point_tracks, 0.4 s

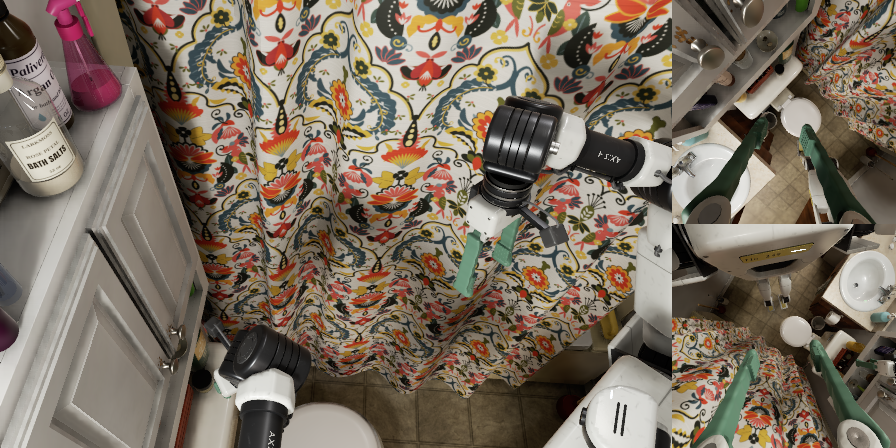R 233 72 840, 2 71 70, -77 46 -45, 80. L -184 305 1039, -21 39 90, 85 -39 36, 51. Camera 2357, 4 -56 -83
0: (497.7, 213.3, 0.756)
1: (502.4, 253.3, 0.863)
2: (461.8, 284.8, 0.818)
10: (243.7, 371.2, 0.931)
11: (256.9, 370.6, 1.052)
12: (223.5, 388.9, 1.026)

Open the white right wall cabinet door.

0: (481.4, 204.1, 0.764)
1: (496.1, 259.0, 0.851)
2: (452.7, 284.7, 0.802)
10: (245.3, 389.7, 0.937)
11: (248.1, 377.4, 1.061)
12: (213.1, 390.5, 1.030)
